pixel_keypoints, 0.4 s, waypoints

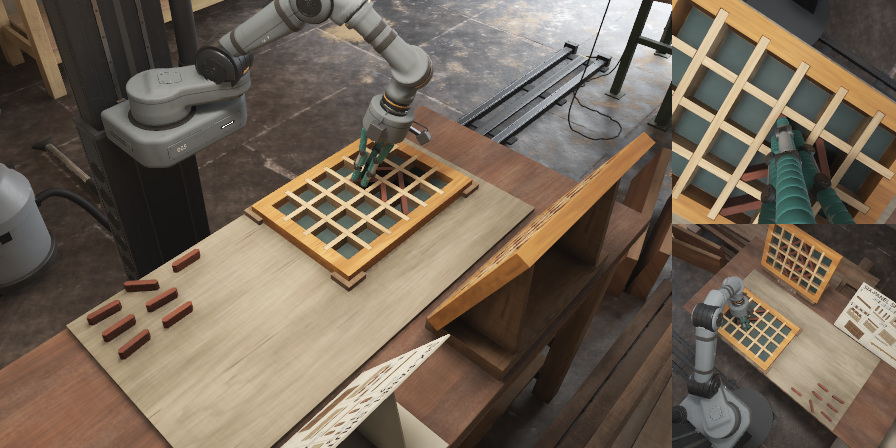R 60 -110 1438, -31 69 65, -49 -71 51, 15. Base. Camera 963, 1 -72 -69

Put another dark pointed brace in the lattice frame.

R543368500531439497519418503 B500500500
